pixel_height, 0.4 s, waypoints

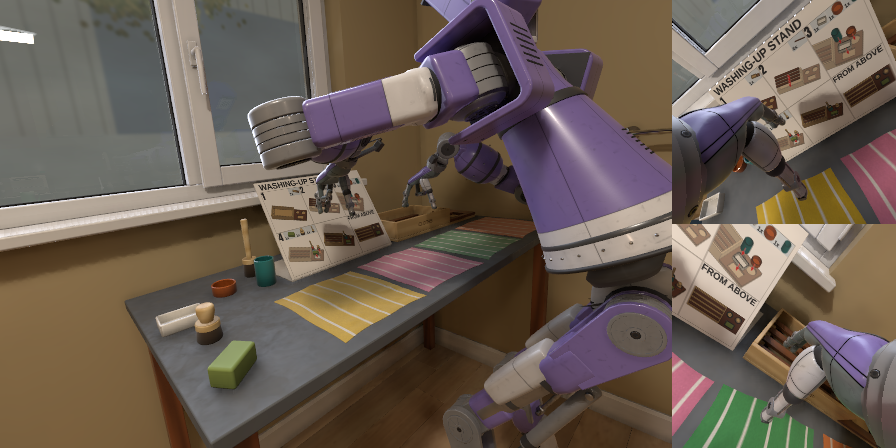R 276 197 1127, 0 100 0, -66 0 75, 96, tips 16 -12 123, 23 106 124, 6 106 126, -10 40 66. L -10 147 863, 0 100 0, 66 0 -75, 96, tips 15 12 123, 23 -102 126, 6 -107 125, -10 -40 66. Base. Camera 329, -2 21 98, 100 8 0

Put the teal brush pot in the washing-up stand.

R418204132500500500500t500500500i500500500m500500500r500500500 L335209182500500500500t500500500i500496498m500500500r500501501 B500568500
